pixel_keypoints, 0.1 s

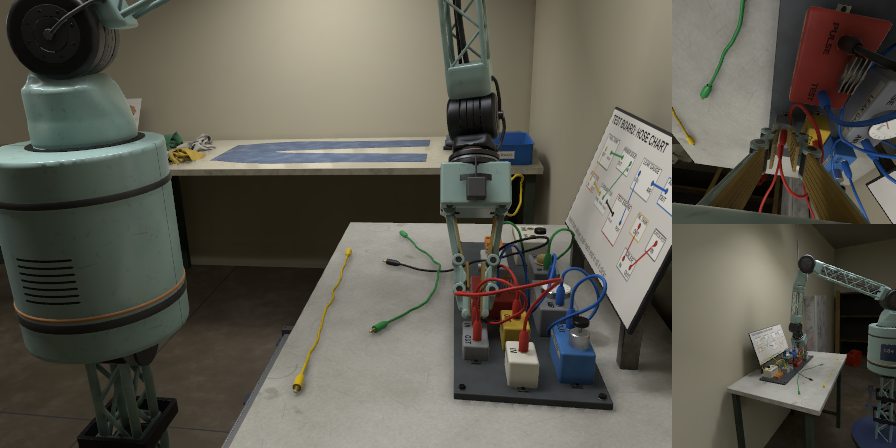R 235 134 974, -5 97 -24, 99 1 -17, 18. Base. Camera 501, -5 -95 -31

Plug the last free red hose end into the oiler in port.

R637512499631615497644615501 B500500500
